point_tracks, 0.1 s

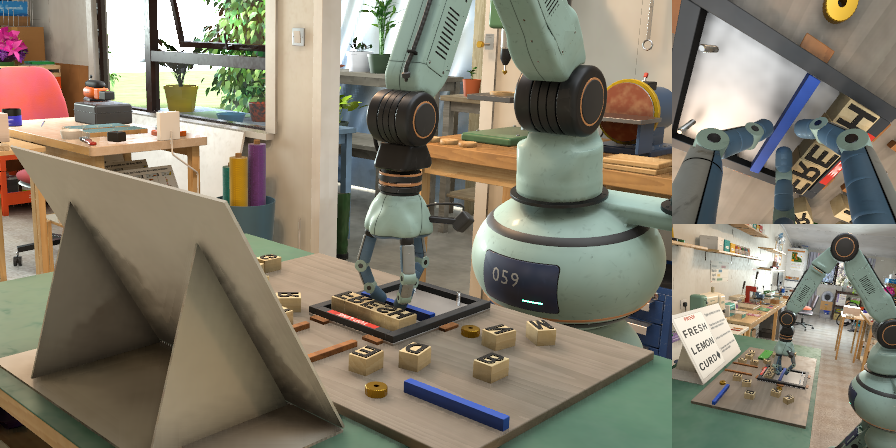R 84 101 1187, -2 97 23, -72 15 -68, 25, tips 0 -21 147, 18 10 146, -18 10 147. Base. Camera 412, 2 -97 -23
0: (398.0, 211.5, 1.160)
1: (405.4, 291.1, 1.203)
2: (383.7, 297.6, 1.172)
3: (0.000, -0.021, 0.147)
4: (0.018, 0.010, 0.146)
5: (-0.018, 0.010, 0.147)
base: (0.000, 0.000, 0.000)

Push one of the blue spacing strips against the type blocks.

0: (402.7, 204.2, 1.165)
1: (408.1, 284.2, 1.206)
2: (390.4, 289.5, 1.180)
3: (0.000, -0.018, 0.147)
4: (0.016, 0.009, 0.147)
5: (-0.015, 0.009, 0.147)
